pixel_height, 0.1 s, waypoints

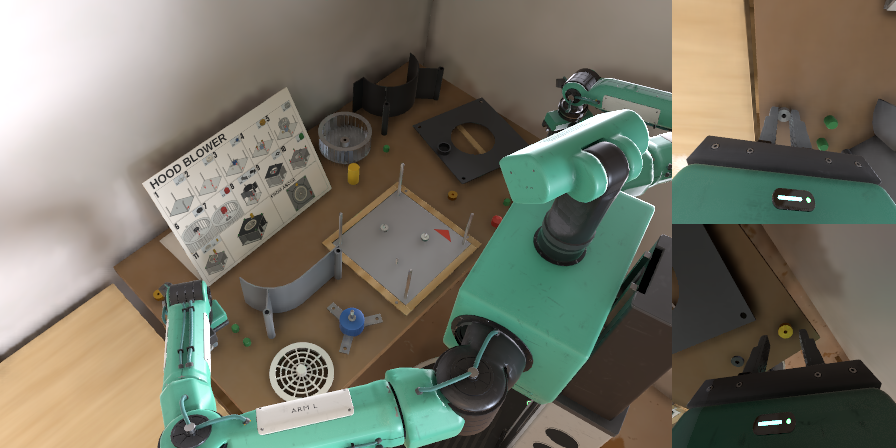R 595 1226 1132, 0 100 0, 96 -1 29, 44. L -285 1262 570, 0 100 1, 79 -1 61, 18. Base. Camera 1277, 0 81 58, 100 0 0

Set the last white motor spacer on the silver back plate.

R555145051499499500500 L206344015499501500483 B500500500
